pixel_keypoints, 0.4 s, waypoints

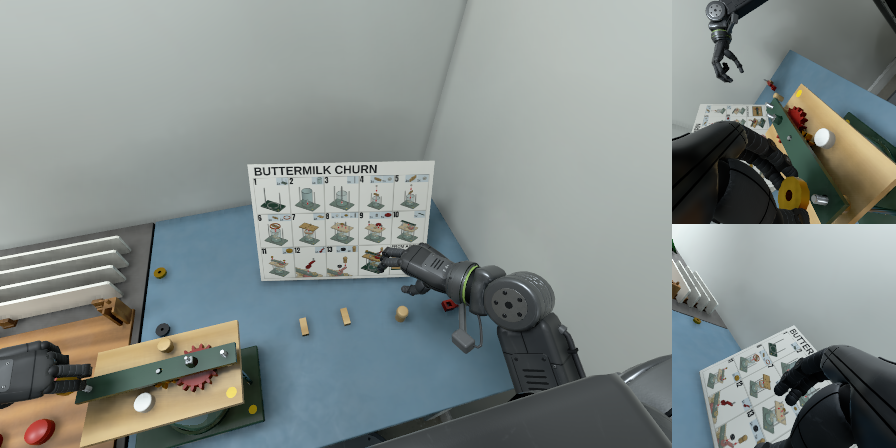R 106 95 563, -32 34 88, -68 -73 3, 42, tips 13 12 105, 20 67 106, 5 66 105, -8 34 55, -18 33 50. L -372 219 435, -5 42 90, -97 20 -15, 23, tips 12 -21 104, 20 -56 106, 5 -56 105, -9 -36 47, -18 -35 43. Base. Camera 738, 0 -62 -79

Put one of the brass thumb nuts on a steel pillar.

R598554500571599500545557500t500500500i500500500r500500500l499500499 L161745537228742532250734526t502487497i499508498m501505498r500500500l500500500 B500500500
